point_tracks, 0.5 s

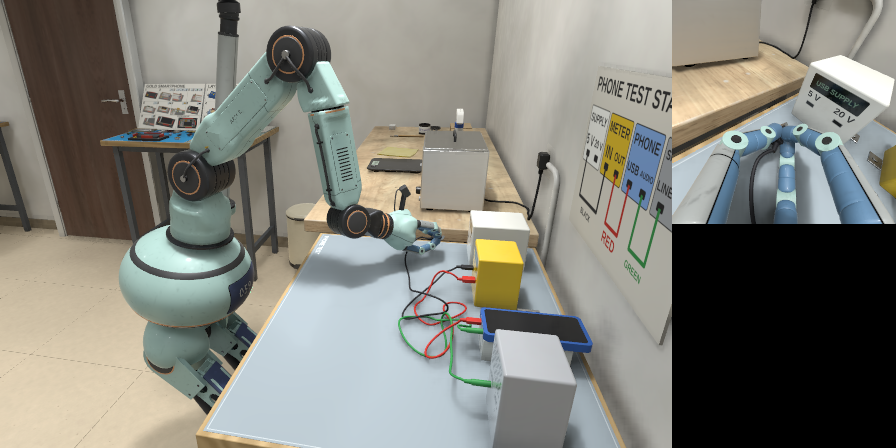R 240 29 1080, 85 15 51, 34 58 -74, 1, tips 0 -10 147, 4 2 144, -6 9 147. Base. Camera 489, -2 -93 -38
0: (394.9, 227.6, 1.020)
1: (431.3, 232.2, 1.088)
2: (435.6, 237.5, 1.072)
3: (0.000, -0.010, 0.147)
4: (0.004, 0.002, 0.144)
5: (-0.006, 0.009, 0.147)
base: (0.000, 0.000, 0.000)

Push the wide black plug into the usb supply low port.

0: (393.1, 228.7, 1.012)
1: (425.1, 239.4, 1.088)
2: (431.3, 240.1, 1.072)
3: (0.000, -0.004, 0.144)
4: (0.002, 0.002, 0.143)
5: (-0.001, 0.001, 0.143)
